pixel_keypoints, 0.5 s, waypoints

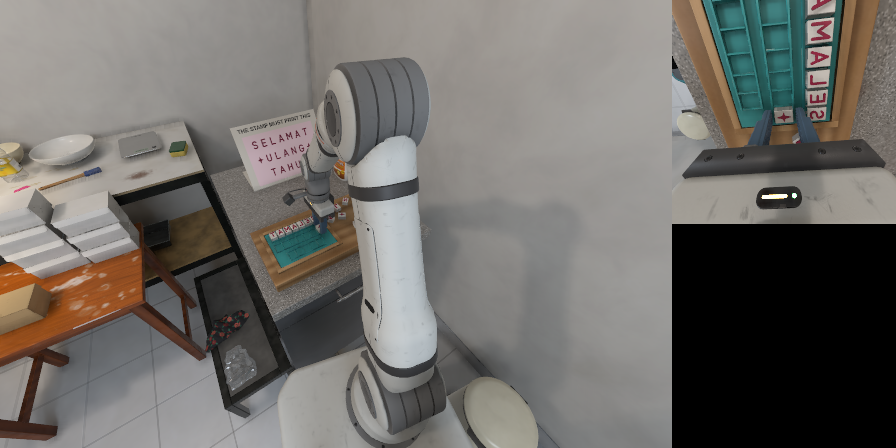R -52 5 790, 0 69 72, -52 -62 59, 34. Base. Head -17 46. Camera 637, 0 -69 -72

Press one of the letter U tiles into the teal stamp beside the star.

R502440478505494478498478482
